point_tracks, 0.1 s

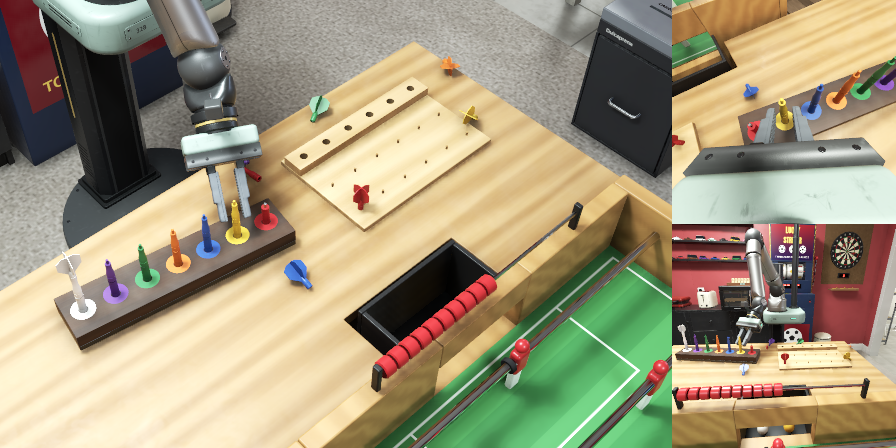R -150 -18 1401, 20 98 2, -96 20 -20, 24. Base. Camera 1130, 1 -65 -76
0: (217.0, 131.3, 1.399)
1: (247.7, 208.0, 1.406)
2: (218.8, 213.8, 1.397)
base: (0.000, 0.000, 0.000)

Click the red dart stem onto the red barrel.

0: (216.5, 126.1, 1.396)
1: (247.2, 203.1, 1.403)
2: (218.3, 208.8, 1.394)
